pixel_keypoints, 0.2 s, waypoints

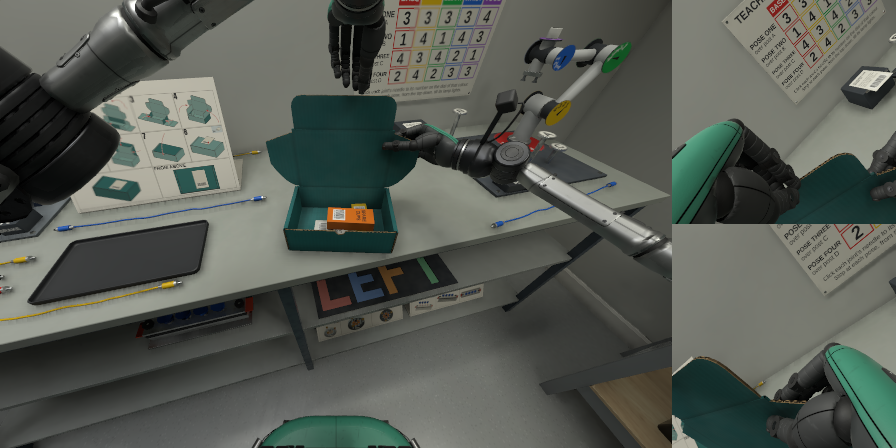R 114 -175 487, -98 9 17, 5 -73 68, 0, tips 15 37 125, 21 51 126, 4 53 125, -13 51 122, -28 51 109. L 45 -241 382, 2 49 87, -6 87 -49, 0, tips 15 -41 124, 22 -51 126, 4 -50 125, -13 -51 122, -28 -53 110. Base. Head 0 36. Camera 415, 0 -70 -71

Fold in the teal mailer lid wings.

R609368494551384495550376493t502521491i499488495m501496497r501496498l500498500 L534142504525294500525284501t500496499i500503499m500501499r500499500l500500500 B500500500
